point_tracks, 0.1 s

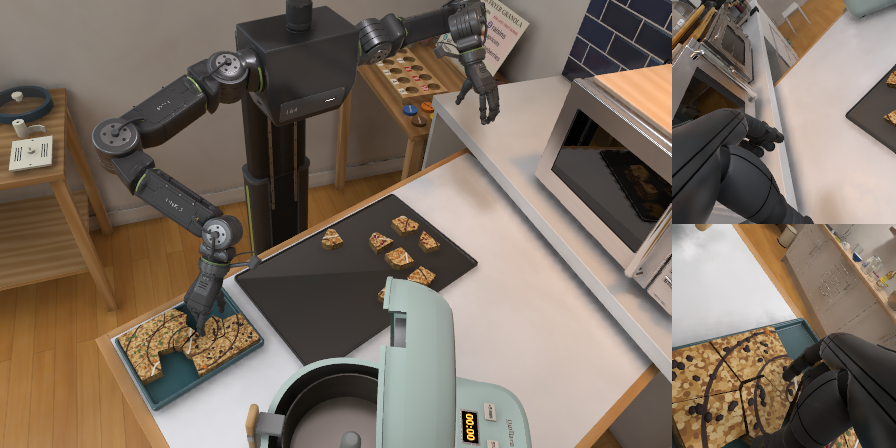R -266 208 1102, -2 72 69, -44 61 -66, 37, tips 11 5 105, 12 73 105, 5 38 55, -9 35 49, -18 35 44. L 340 -284 1287, -5 71 70, -53 -62 58, 81, tips 13 10 103, 18 -89 104, 3 -90 105, -11 -90 102, -24 -88 86. Base. Camera 991, 5 -70 -71
0: (202.3, 284.0, 1.019)
1: (219.1, 310.1, 1.121)
2: (203.1, 329.9, 1.083)
3: (0.011, 0.005, 0.105)
4: (0.012, 0.073, 0.105)
5: (0.005, 0.038, 0.055)
6: (-0.009, 0.035, 0.049)
7: (-0.018, 0.035, 0.044)
10: (483.0, 65.5, 1.202)
11: (457.2, 100.1, 1.316)
12: (484.7, 119.8, 1.258)
13: (0.013, 0.010, 0.103)
14: (0.018, -0.089, 0.104)
15: (0.003, -0.090, 0.105)
16: (-0.011, -0.090, 0.102)
17: (-0.024, -0.088, 0.086)
base: (0.000, 0.000, 0.000)

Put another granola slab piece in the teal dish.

0: (216.6, 271.5, 1.021)
1: (231.0, 298.0, 1.124)
2: (217.1, 318.0, 1.085)
3: (0.012, 0.005, 0.105)
5: (0.005, 0.037, 0.060)
6: (-0.009, 0.034, 0.053)
7: (-0.018, 0.033, 0.046)
10: (483.0, 65.4, 1.203)
11: (457.2, 100.0, 1.316)
12: (484.7, 119.7, 1.258)
